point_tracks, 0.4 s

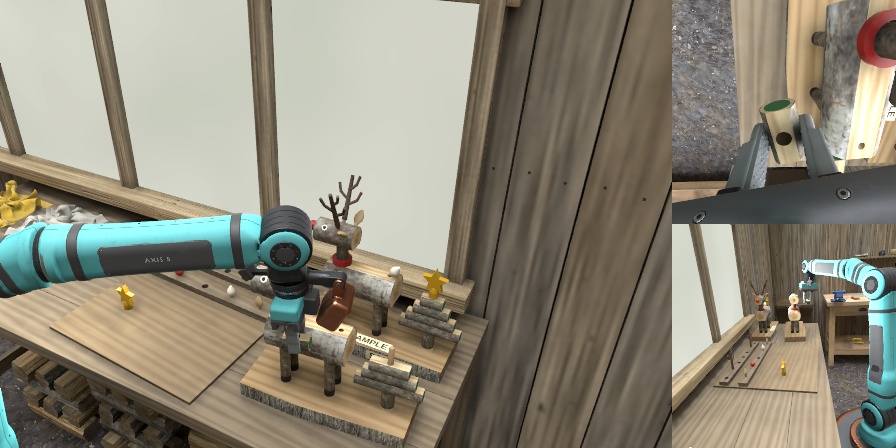R -70 208 1025, 4 83 55, 19 -55 81, 29. Base. Camera 930, 1 -86 -50
0: (290.3, 287.2, 0.958)
1: (292.5, 348.3, 1.005)
2: (299.3, 328.8, 1.045)
base: (0.000, 0.000, 0.000)

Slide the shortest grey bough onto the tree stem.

0: (362.7, 281.6, 0.977)
1: (357.8, 342.1, 1.022)
2: (365.2, 326.0, 1.058)
